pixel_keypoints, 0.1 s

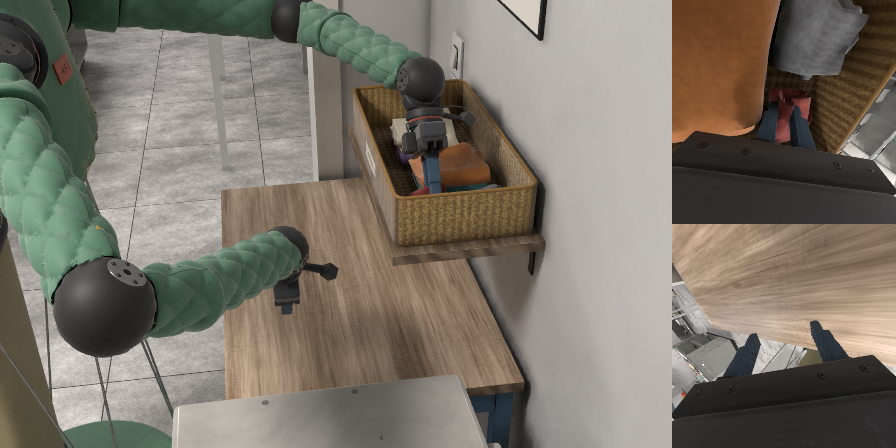R -101 131 1636, -5 41 91, 12 91 -40, 71. L 177 -55 1500, 11 99 -8, 9 -9 -99, 18. Base. Camera 1871, -3 -85 -52

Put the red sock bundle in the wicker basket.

R448565500 L589355499599450498594454501 B500500500
